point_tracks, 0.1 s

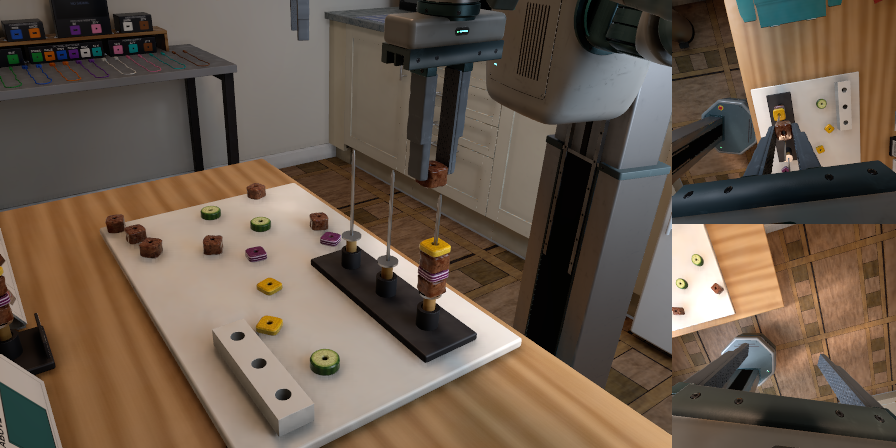R -81 -433 1285, -1 89 46, -17 -45 88, 128. L 111 -69 667, -2 89 46, -85 23 -48, 29. Base. Camera 496, 1 -89 -46
0: (297.5, -30.2, 1.230)
1: (302.5, 34.0, 1.220)
2: (295.1, 23.7, 1.350)
10: (441.9, 57.8, 0.612)
11: (414.3, 167.5, 0.655)
12: (447.1, 159.9, 0.679)
base: (0.000, 0.000, 0.000)

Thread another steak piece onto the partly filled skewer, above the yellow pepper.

0: (297.2, -30.1, 1.230)
1: (302.3, 34.0, 1.220)
2: (294.9, 23.7, 1.350)
10: (452.6, 57.3, 0.612)
11: (426.2, 167.3, 0.655)
12: (456.8, 159.5, 0.678)
